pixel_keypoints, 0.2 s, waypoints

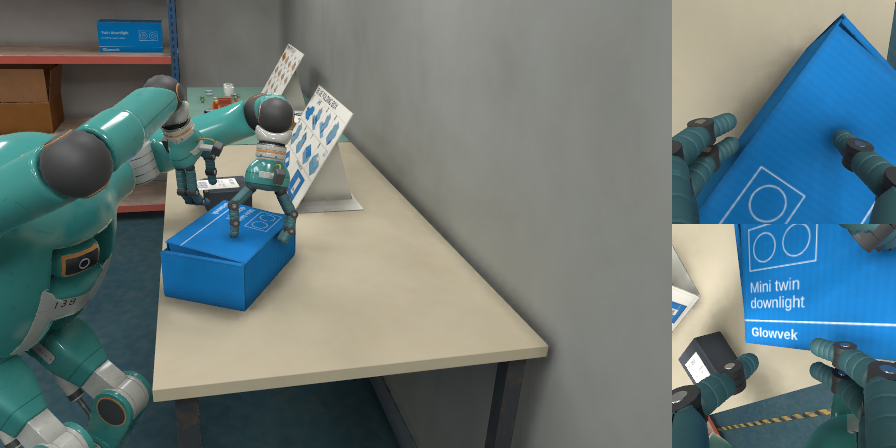R -270 -73 1267, 18 68 71, -27 73 -63, 44, tips 0 -31 145, 12 30 147, -12 30 146. L -151 18 1221, -14 99 6, -93 -11 -36, 82, tips 0 51 145, 12 -49 147, -12 -47 147. Base. Camera 591, 3 -92 -38

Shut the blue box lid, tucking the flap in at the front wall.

R358403501383451503370487500t500500501i500499499m500500501 L432425500401510502447517500t500498500i500500500m500498500 B500500500
